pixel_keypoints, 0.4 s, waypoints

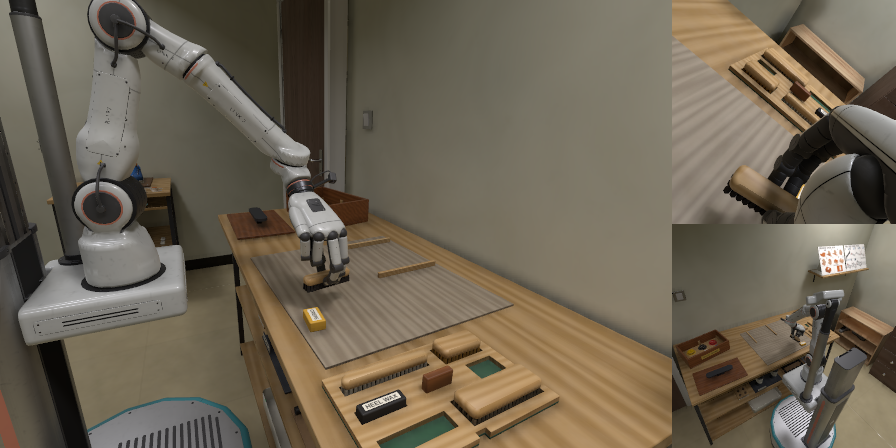R -22 116 807, 0 96 29, 54 24 -81, 23, tips 21 44 176, 34 88 178, 9 88 178, -14 59 80, -31 59 73. Base. Camera 440, 1 -96 -29

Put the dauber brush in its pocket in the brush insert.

R503493392498570392505577404t502518494i498489497m499492497r499501499l500500500 B500501500
